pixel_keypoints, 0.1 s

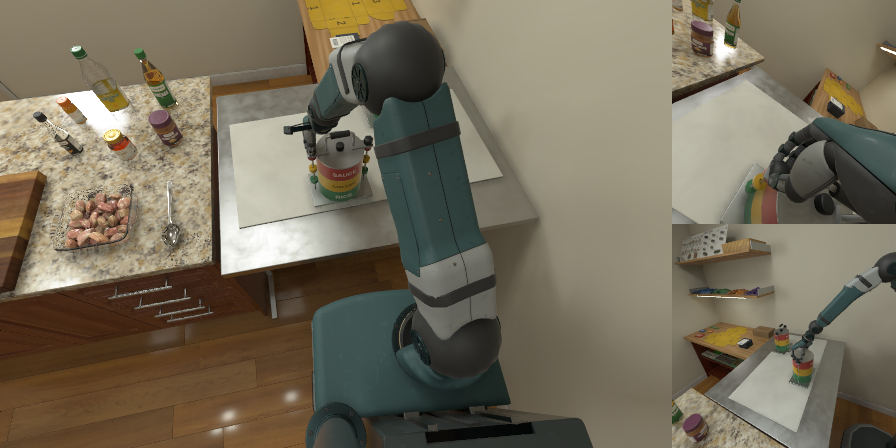R -75 -220 911, -10 60 80, -17 -80 58, 15, tips 15 32 123, 23 60 124, 3 64 124. Base. Head -4 62. Camera 934, 0 -47 -88

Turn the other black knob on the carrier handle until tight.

R481334503474389506475383497t506538480i498486495m503480491 B500500500
